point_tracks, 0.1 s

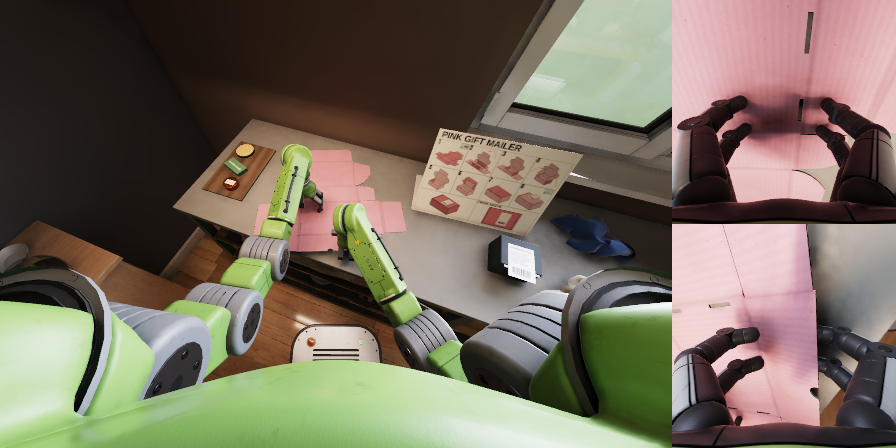R 41 67 803, 2 31 95, -11 95 -31, 46, tips 18 -31 130, 18 31 131, -18 31 130, -18 -31 130. L -115 -68 878, 1 49 87, -100 2 -1, 81, tips 18 48 147, 18 -48 146, -18 -48 147, -18 48 146. Base. Head 0 60. Camera 742, 0 -50 -86
0: (347.6, 232.8, 0.689)
1: (347.4, 232.9, 0.814)
2: (345.6, 250.9, 0.793)
3: (0.018, -0.031, 0.130)
4: (0.018, 0.031, 0.131)
5: (-0.018, 0.031, 0.130)
6: (-0.018, -0.031, 0.130)
10: (301.4, 186.2, 0.774)
11: (292.7, 205.8, 0.878)
12: (318.4, 205.3, 0.878)
13: (0.018, 0.048, 0.147)
14: (0.018, -0.048, 0.146)
15: (-0.018, -0.048, 0.147)
16: (-0.018, 0.048, 0.146)
base: (0.000, 0.000, 0.000)
head: (0.002, 1.049)

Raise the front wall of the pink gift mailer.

0: (346.8, 229.2, 0.689)
1: (345.1, 229.5, 0.813)
2: (345.4, 247.6, 0.793)
5: (-0.018, 0.025, 0.128)
10: (302.2, 190.7, 0.791)
11: (293.6, 209.9, 0.894)
12: (318.4, 209.4, 0.894)
14: (0.018, -0.046, 0.148)
15: (-0.018, -0.047, 0.146)
16: (-0.018, 0.043, 0.148)
